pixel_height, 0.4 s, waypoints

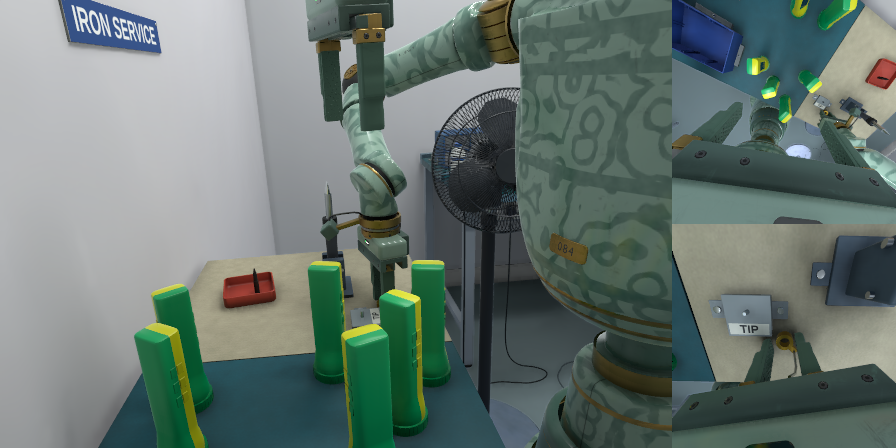R 54 379 732, 0 100 0, -28 0 96, 31. L 12 41 484, 0 100 0, -29 0 96, 110. Base. Camera 400, -2 31 95, 100 7 0

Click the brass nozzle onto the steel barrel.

R382300013500500500500 L350112359 B500500500
